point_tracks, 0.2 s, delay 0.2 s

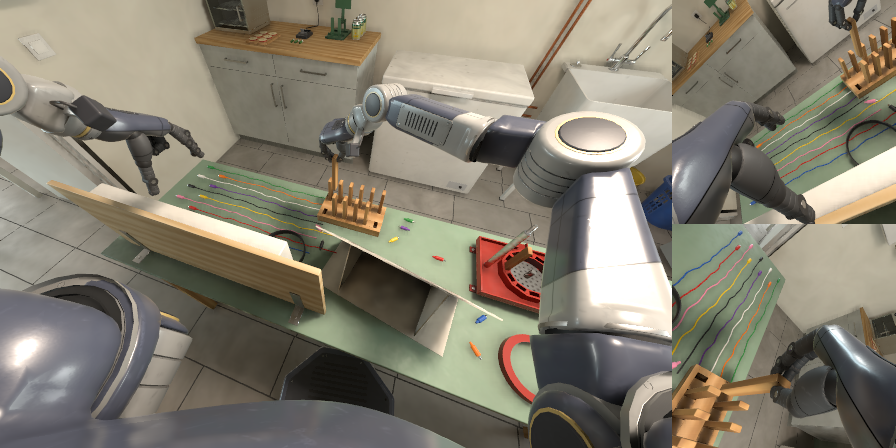R -2 -194 654, 5 35 93, -92 -36 19, 7, tips 15 36 124, 24 57 125, 7 59 125, -10 42 56, -22 42 51. L -318 -109 445, 0 59 81, -33 77 -55, 96, tips 15 12 123, 23 -106 124, 6 -106 125, -10 -40 66, -21 -39 60. Base. Camera 1470, 0 -58 -81
0: (331.5, 125.4, 0.542)
1: (338.5, 158.0, 0.651)
2: (330.1, 155.2, 0.656)
3: (0.015, 0.036, 0.124)
4: (0.024, 0.057, 0.125)
5: (0.007, 0.059, 0.125)
6: (-0.010, 0.042, 0.056)
7: (-0.022, 0.042, 0.051)
10: (130.4, 107.4, 0.348)
11: (152.4, 187.9, 0.413)
12: (194.7, 150.9, 0.477)
13: (0.015, 0.012, 0.123)
14: (0.023, -0.106, 0.124)
15: (0.006, -0.106, 0.125)
16: (-0.010, -0.040, 0.066)
17: (-0.021, -0.039, 0.060)
base: (0.000, 0.000, 0.000)

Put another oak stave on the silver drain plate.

0: (374.3, 129.9, 0.536)
1: (375.4, 163.0, 0.643)
2: (369.6, 159.9, 0.649)
3: (0.017, 0.056, 0.117)
4: (0.022, 0.046, 0.121)
5: (0.006, 0.049, 0.121)
6: (-0.011, 0.042, 0.056)
7: (-0.021, 0.041, 0.052)
10: (131.2, 107.1, 0.348)
11: (153.0, 187.7, 0.413)
12: (195.3, 150.7, 0.477)
